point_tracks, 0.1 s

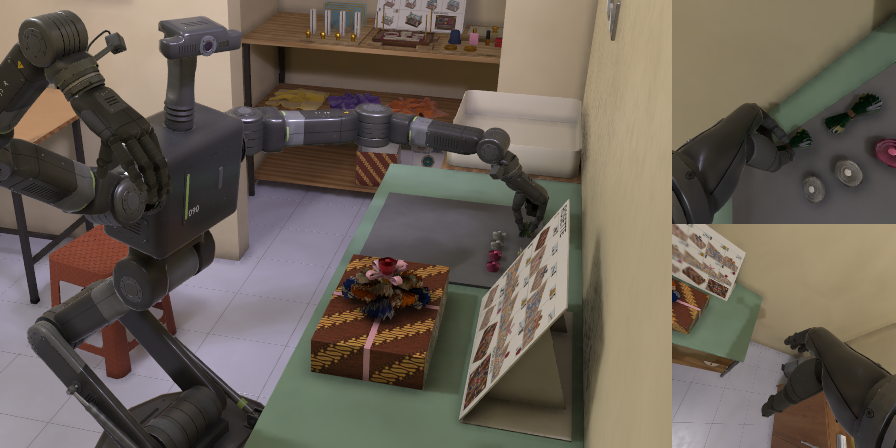R -295 -65 1220, -1 89 45, 87 23 -43, 96, tips 15 -12 123, 21 106 124, 4 106 125, -13 107 122, -28 104 102. L 471 6 2067, -1 89 45, -97 -13 23, 2, tips 15 -33 124, 16 -57 126, 7 -44 66, -10 -40 58, -21 -39 53. Base. Camera 977, 1 -89 -45
0: (123.2, 98.8, 1.166)
1: (101.2, 170.1, 1.245)
2: (162.8, 186.7, 1.195)
3: (0.015, -0.012, 0.123)
4: (0.021, 0.106, 0.124)
5: (0.004, 0.106, 0.125)
6: (-0.013, 0.107, 0.122)
7: (-0.028, 0.104, 0.102)
10: (532.8, 180.8, 2.012)
11: (522.3, 224.9, 2.069)
12: (531.4, 226.1, 2.064)
13: (0.015, -0.033, 0.124)
14: (0.016, -0.057, 0.126)
15: (0.007, -0.044, 0.066)
16: (-0.010, -0.040, 0.058)
17: (-0.021, -0.039, 0.053)
base: (0.000, 0.000, 0.000)

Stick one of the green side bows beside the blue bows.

0: (123.1, 98.8, 1.166)
1: (101.1, 170.2, 1.245)
2: (162.8, 186.6, 1.195)
10: (532.9, 165.6, 1.985)
11: (522.7, 210.6, 2.042)
12: (531.0, 211.9, 2.036)
13: (0.016, -0.045, 0.121)
14: (0.018, -0.044, 0.122)
15: (0.007, -0.044, 0.064)
16: (-0.010, -0.041, 0.057)
17: (-0.021, -0.040, 0.052)
